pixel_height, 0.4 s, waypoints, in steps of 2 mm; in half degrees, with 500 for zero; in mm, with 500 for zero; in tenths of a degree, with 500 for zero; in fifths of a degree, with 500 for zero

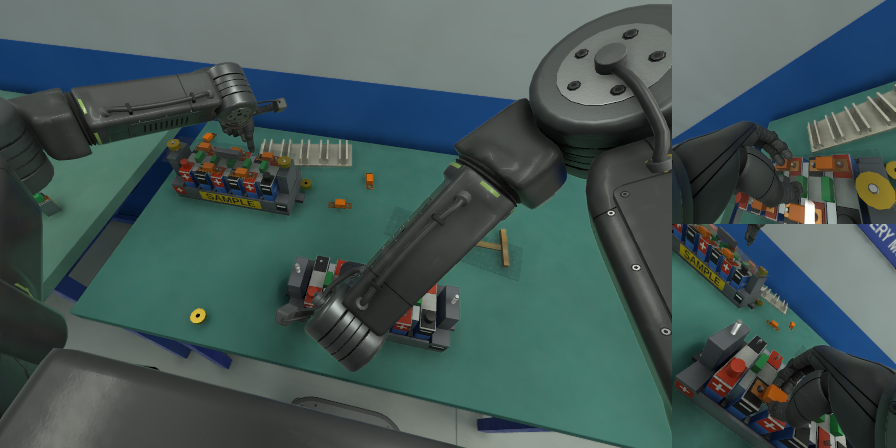R 20 501 198, -1 100 2, 23 -2 97, 15, tips 13 24 104, 21 51 105, 6 52 105, -9 36 47, -18 35 43. L -194 453 539, 0 100 0, 40 0 -92, 28, tips 13 -19 105, 20 -59 105, 5 -60 105, -8 -33 55, -18 -33 50. Base. Head 12 55. Camera 1469, 0 82 57, 100 0 0

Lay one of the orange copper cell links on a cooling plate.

R347294487500500500506t500498500i500503500m500502500r500500500l500500500 L216136507500460500500t500500500i500500500m500500500r500500499l501500500 B500500500 E501500
